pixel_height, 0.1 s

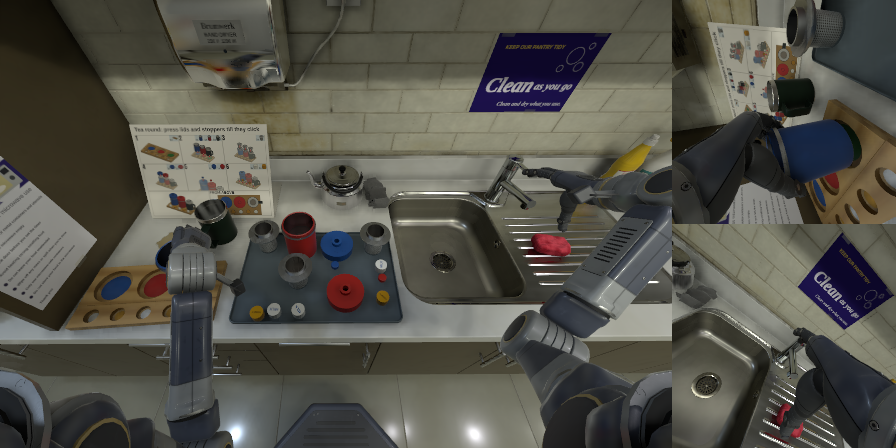R 483 428 428, 0 98 21, -1 -21 98, 96, tips -12 -11 117, 26 138 102, 4 140 113, -16 134 108, -36 121 88. L -373 519 344, -75 66 7, -10 0 -100, 84, tips 16 3 125, 21 -95 126, 4 -95 126, -13 -94 122, -28 -89 109. Base. Head 0 49. Camera 650, 0 75 66, 100 0 0

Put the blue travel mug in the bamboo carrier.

R539206223i500501499m499500500r500499500l500500500 L162258133500497502485t495455498i498528499m500522497r503509500l500499500 B500500500
